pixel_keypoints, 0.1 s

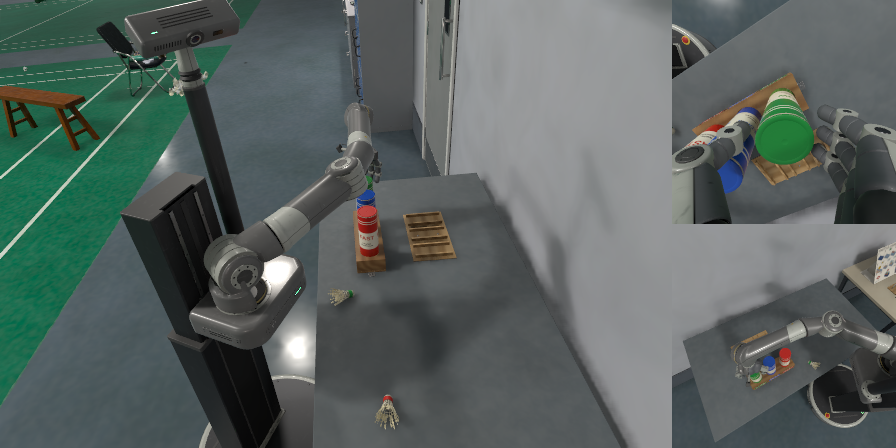R 107 -156 1732, 10 78 62, 51 -58 64, 90, tips 0 -58 176, 30 52 178, 0 56 178, -30 52 178. Base. Camera 1133, -9 -80 -59

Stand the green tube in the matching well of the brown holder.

R525398500521448502532428498t500502500i500502500m500499500r500503500 B500500500
